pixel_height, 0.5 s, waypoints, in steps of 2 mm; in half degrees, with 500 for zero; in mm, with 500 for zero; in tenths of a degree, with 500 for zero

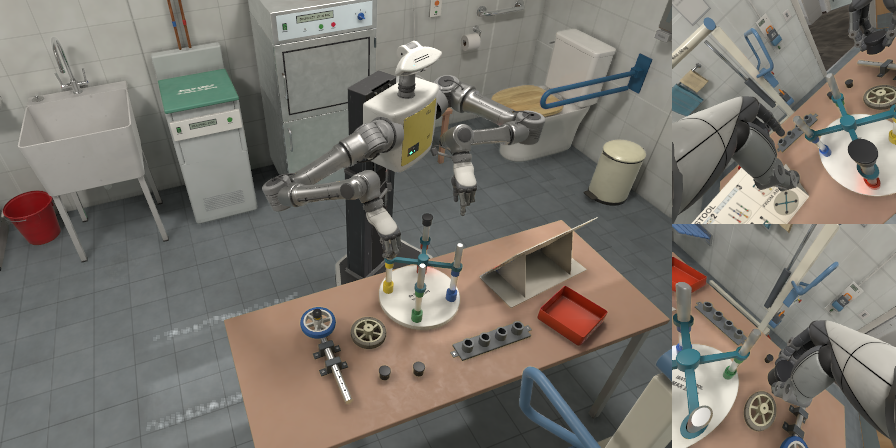R 133 1149 1177, 3 100 -5, 50 -5 -86, 24, tips 15 29 133, 26 68 136, 7 70 135, -11 63 131. L 384 1115 1352, 1 100 -5, -15 5 99, 41, tips 12 -11 134, 16 -90 135, 7 -47 80, -11 -44 71. Base. Camera 2207, -2 66 75, 100 3 0

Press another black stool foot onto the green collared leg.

R420252535500485500485t504537485i496477491m500488495 L458204546500500500499t500500500i500500500m500500500r500499499 B500500500
